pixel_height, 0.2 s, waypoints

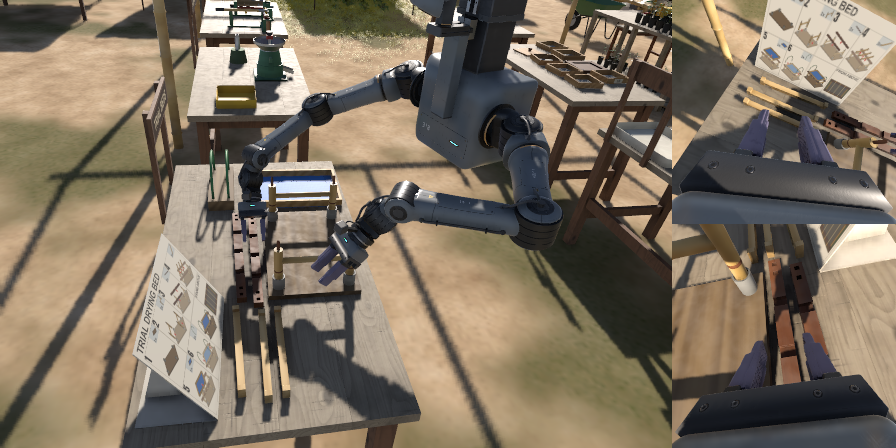R -218 994 1298, 12 72 -68, -98 0 -18, 52. L 13 789 899, -66 71 -23, -40 -7 91, 42. Base. Camera 1079, 4 58 82, 100 -6 0

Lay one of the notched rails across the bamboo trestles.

R253238081500500500500 L320272291500500500500 B500500500
